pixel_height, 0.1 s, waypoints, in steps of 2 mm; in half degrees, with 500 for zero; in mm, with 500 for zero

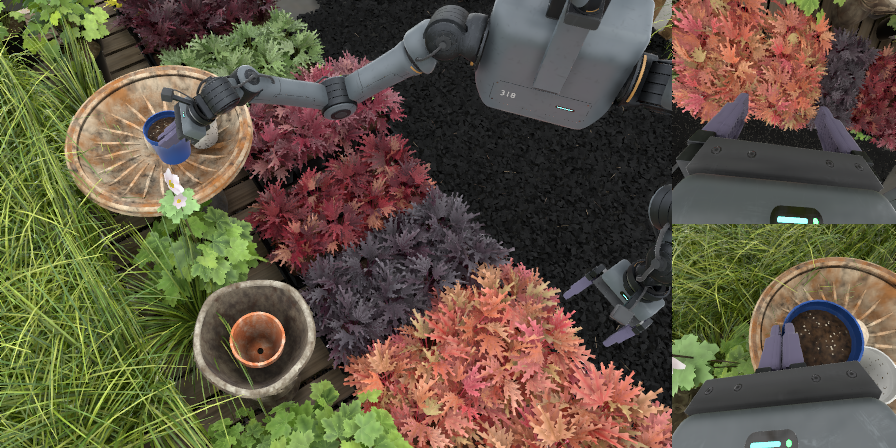R -418 1124 883, -75 66 -10, -21 -10 97, 6. L 464 994 381, -27 96 -5, -56 -12 82, 94. Camera 2287, 0 87 50, 100 0 0

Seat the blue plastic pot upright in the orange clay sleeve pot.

R200149581501494501494 L592314646
